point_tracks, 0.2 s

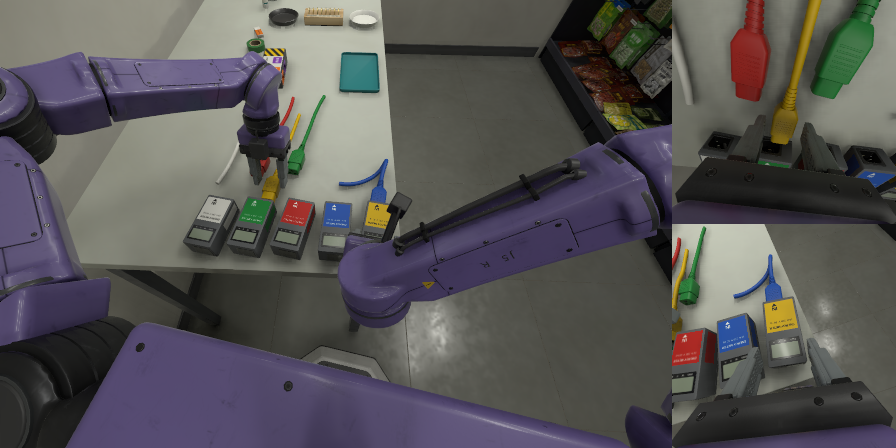R 74 31 521, 14 -18 97, 98 18 -11, 63. L -150 -102 644, -4 72 70, 99 13 -8, 50. Camera 540, 0 -51 -86
0: (374.7, 259.5, 0.404)
1: (353.1, 235.8, 0.526)
2: (397.3, 244.2, 0.517)
10: (262.4, 128.6, 0.561)
11: (284.5, 180.1, 0.642)
12: (254.9, 176.5, 0.647)

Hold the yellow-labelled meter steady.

0: (373.1, 265.6, 0.434)
1: (352.6, 241.5, 0.555)
2: (394.5, 249.2, 0.546)
10: (271.2, 115.1, 0.518)
11: (294.7, 170.1, 0.604)
12: (263.2, 166.3, 0.610)
